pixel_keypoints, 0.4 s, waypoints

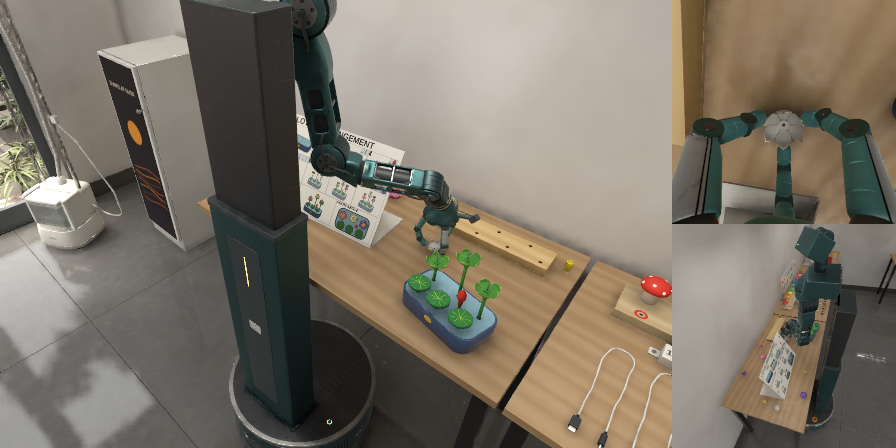R 293 60 1284, -1 80 61, -79 37 -49, 47, tips 0 -33 152, 27 16 152, -27 16 152. Base. Camera 845, 1 -80 -61

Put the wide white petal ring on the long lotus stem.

R605478498604522495592533501t500506498i491495498m510495497 B500500501
